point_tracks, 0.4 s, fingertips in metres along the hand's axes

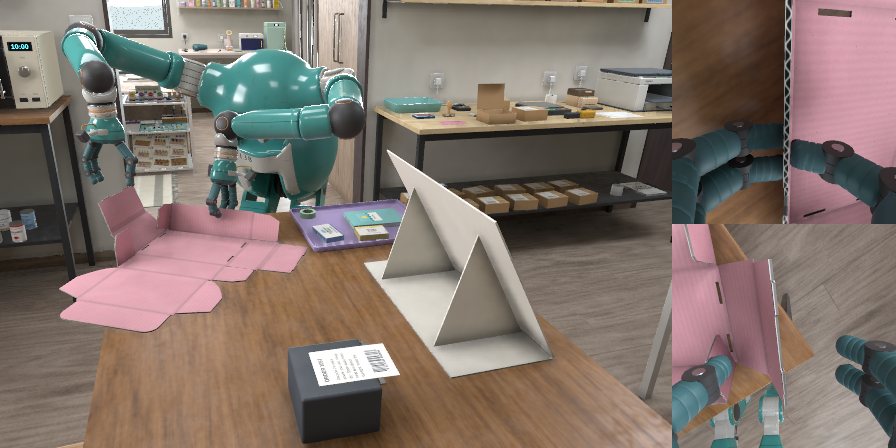R -531 -109 1270, -1 93 37, -96 -11 25, 74, tips 0 -46 145, 12 44 146, -12 45 147. L -294 -15 1349, -11 99 7, -26 4 -97, 0, tips 0 10 129, 12 -5 131, -12 -5 130. Base. Camera 545, 2 -93 -38
0: (104.4, 127.0, 1.226)
1: (129.2, 178.8, 1.259)
2: (95.5, 175.4, 1.282)
3 thumb: (0.000, -0.046, 0.145)
4 index: (0.012, 0.044, 0.146)
5 middle: (-0.012, 0.045, 0.147)
10: (223.4, 169.9, 1.340)
11: (216.8, 217.4, 1.339)
12: (220.5, 217.1, 1.358)
13 thumb: (0.000, 0.010, 0.129)
14 index: (0.012, -0.005, 0.131)
15 middle: (-0.012, -0.005, 0.130)
base: (0.000, 0.000, 0.000)

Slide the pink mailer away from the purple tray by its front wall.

0: (98.8, 127.2, 1.239)
1: (123.9, 178.3, 1.272)
2: (90.1, 175.3, 1.294)
10: (217.9, 167.6, 1.357)
11: (211.8, 214.5, 1.357)
12: (215.3, 214.3, 1.376)
13 thumb: (0.000, 0.002, 0.124)
14 index: (0.012, 0.002, 0.127)
15 middle: (-0.012, 0.001, 0.126)
